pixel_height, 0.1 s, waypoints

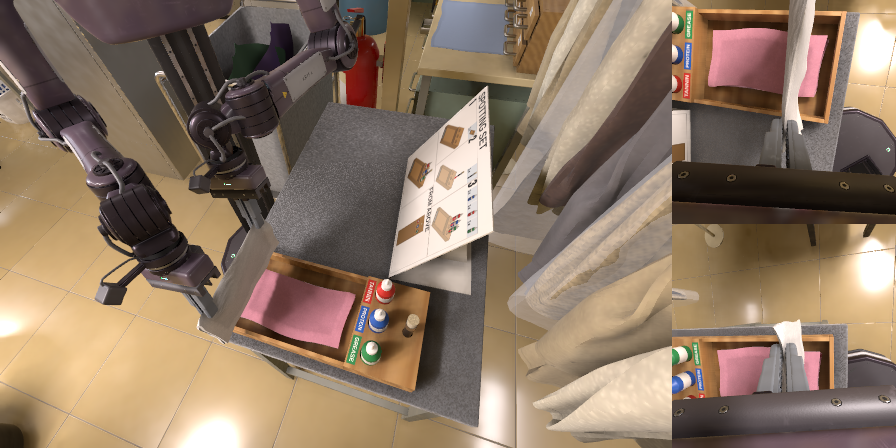R -257 515 178, 15 94 -31, -93 24 26, 4. L -198 515 362, 15 94 -31, -94 24 26, 4. Base. Camera 701, -5 83 56, 100 6 0

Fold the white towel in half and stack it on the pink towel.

R206308187501500500496 L254220187501501500496 B500500500
